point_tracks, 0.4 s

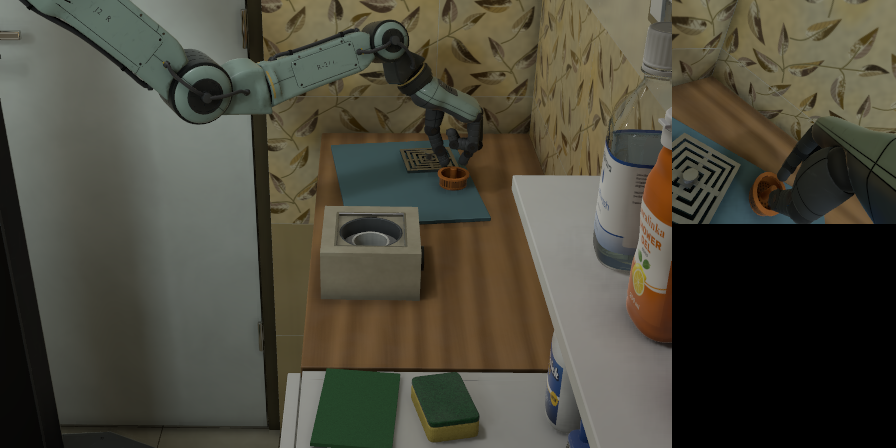R 216 -122 1775, 5 88 47, 100 -4 -4, 5, tips 20 39 149, 21 73 150, 8 53 90, -13 48 79. Camera 809, -1 -88 -48
0: (453.7, 94.1, 1.718)
1: (446.4, 156.3, 1.776)
2: (460.1, 155.7, 1.775)
3: (0.020, 0.039, 0.149)
4: (0.021, 0.073, 0.150)
5: (0.008, 0.053, 0.090)
6: (-0.013, 0.048, 0.079)

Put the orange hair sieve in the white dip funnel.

0: (452.7, 103.9, 1.727)
1: (445.6, 165.4, 1.784)
2: (459.2, 164.8, 1.783)
4: (0.021, 0.074, 0.151)
6: (-0.014, 0.048, 0.079)
